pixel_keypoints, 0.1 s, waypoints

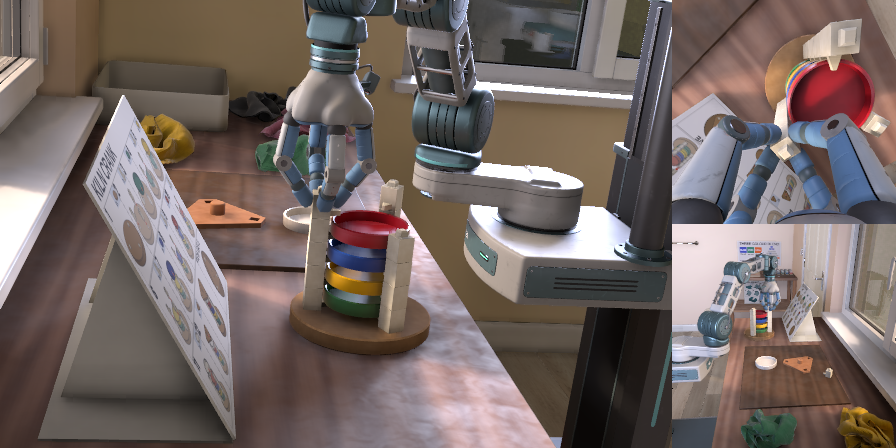R -18 -38 1193, -10 95 31, 23 32 -92, 19, tips 0 -17 157, 20 0 157, 0 21 157, -18 0 157. Camera 509, 9 -95 -31

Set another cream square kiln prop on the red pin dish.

R494309498482441500489455497t500498500i502500500m500502500r498500500
